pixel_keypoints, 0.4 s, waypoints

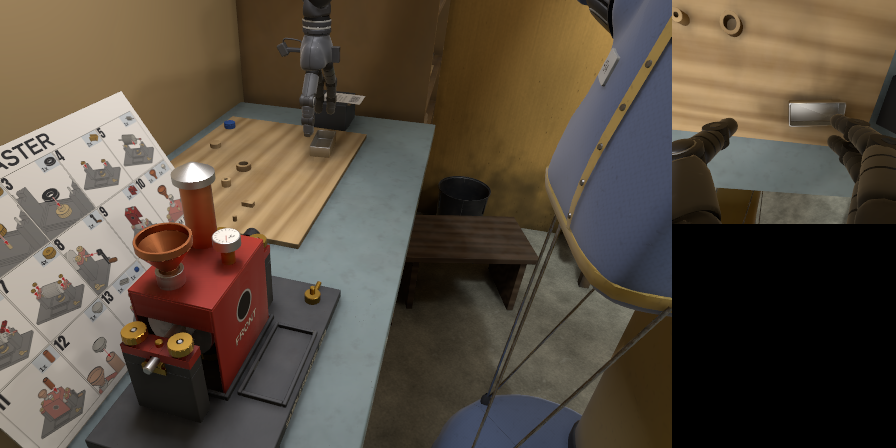R -43 -248 1063, -2 84 54, 22 -53 82, 122, tips 0 -73 177, 15 71 178, -15 72 178. Camera 1293, 3 -84 -55

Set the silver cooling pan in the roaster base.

R487271570482363567492330566t500500500i500500500m500500501
